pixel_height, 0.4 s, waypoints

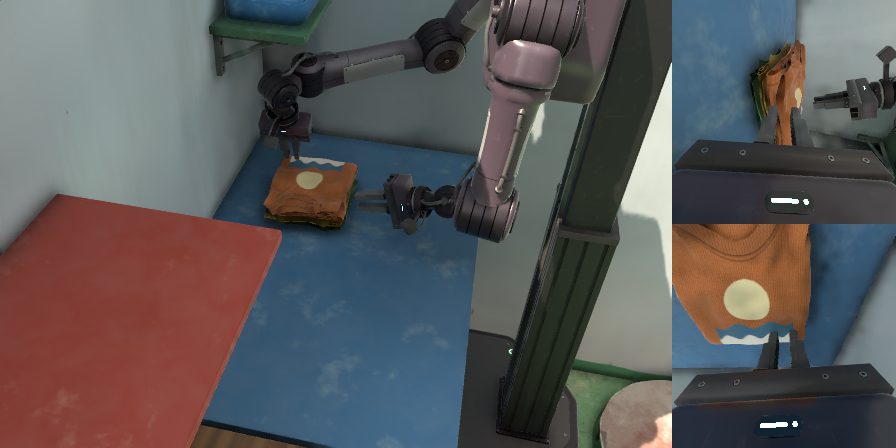R -82 877 1320, 10 94 32, -98 4 18, 13. L 77 914 1191, -86 31 40, -27 -95 16, 17. Base. Camera 987, 1 64 77, 100 -2 0

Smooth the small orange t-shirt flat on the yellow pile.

R291151117502500501500 L361200073500500500500 B500500500
